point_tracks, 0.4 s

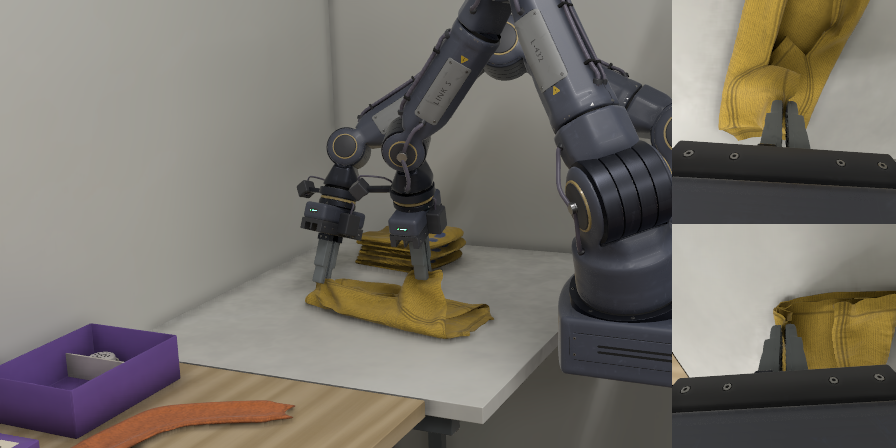R -24 90 1917, -21 98 -2, 63 15 76, 4. L 138 73 1783, 15 87 47, 41 -49 77, 4. Base. Camera 1362, -5 -97 -23
0: (335.6, 206.8, 1.919)
1: (316.7, 274.6, 1.908)
2: (325.6, 276.1, 1.926)
10: (413.2, 202.8, 1.726)
11: (424.3, 265.0, 1.792)
12: (419.2, 272.8, 1.774)
base: (0.000, 0.000, 0.000)

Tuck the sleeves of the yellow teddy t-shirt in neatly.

0: (349.3, 214.0, 1.950)
1: (325.1, 278.2, 1.927)
2: (333.3, 281.4, 1.944)
10: (428.5, 217.6, 1.763)
11: (435.8, 279.5, 1.827)
12: (432.5, 287.4, 1.806)
